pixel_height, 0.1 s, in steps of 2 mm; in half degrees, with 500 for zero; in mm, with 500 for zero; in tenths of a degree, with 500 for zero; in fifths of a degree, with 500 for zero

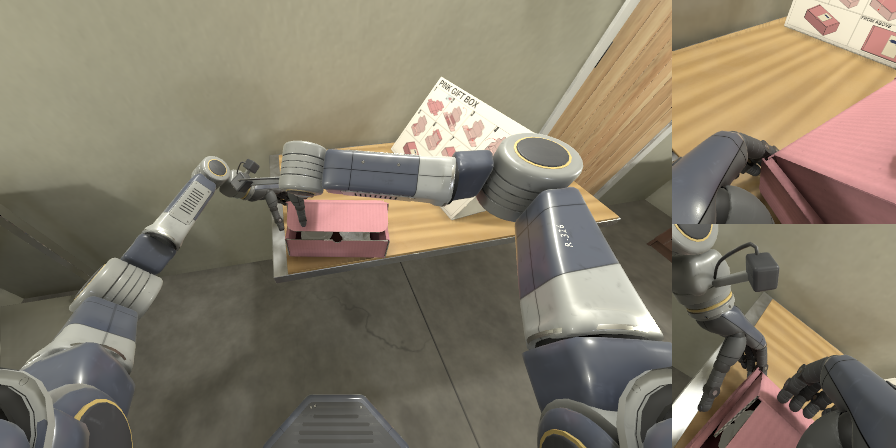R -82 423 426, -1 100 7, -15 -7 99, 68, tips 15 -1 124, 21 82 126, 4 82 125, -12 83 122, -28 84 109. L -129 537 502, 55 75 -38, -39 -17 -90, 96, tips 15 12 123, 21 -106 124, 4 -106 125, -13 -107 122, -28 -104 102. Base. Head 0 49. Camera 1363, 0 75 66, 100 0 0

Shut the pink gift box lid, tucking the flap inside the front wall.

R301206468511500502492t500508501i500499500m500499500r500499500l500500500 L291214413t500500500i500500500m500500500r500500500l500501500 B500500500
